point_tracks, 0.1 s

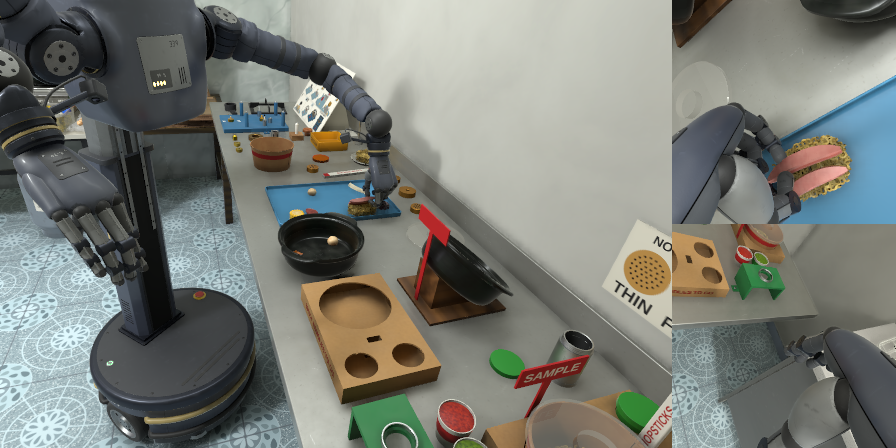R -295 33 521, -8 86 51, 88 31 -37, 96, tips 15 -12 123, 21 106 124, 4 106 125, -13 107 122, -28 104 102. L 96 -66 1184, -22 64 74, -36 -76 55, 2, tips 17 -34 106, 19 -58 108, 7 -44 67, -10 -41 60, -22 -41 54. Base. Camera 582, 8 -86 -51
0: (81.7, 161.0, 0.460)
1: (75.0, 234.4, 0.543)
2: (135.5, 264.3, 0.499)
3: (0.015, -0.012, 0.123)
4: (0.021, 0.106, 0.124)
5: (0.004, 0.106, 0.125)
6: (-0.013, 0.107, 0.122)
7: (-0.028, 0.104, 0.102)
10: (380.6, 169.8, 1.095)
11: (366.7, 197.4, 1.190)
12: (369.7, 202.9, 1.178)
13: (0.017, -0.034, 0.106)
14: (0.019, -0.058, 0.108)
15: (0.007, -0.044, 0.067)
16: (-0.010, -0.041, 0.060)
17: (-0.022, -0.041, 0.054)
base: (0.000, 0.000, 0.000)

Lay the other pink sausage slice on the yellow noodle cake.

0: (81.2, 161.0, 0.460)
1: (74.7, 234.4, 0.543)
2: (135.2, 264.3, 0.499)
10: (381.5, 174.9, 1.103)
11: (367.9, 202.2, 1.197)
12: (370.7, 207.2, 1.186)
13: (0.018, -0.037, 0.105)
14: (0.019, -0.055, 0.107)
15: (0.007, -0.044, 0.066)
16: (-0.010, -0.042, 0.059)
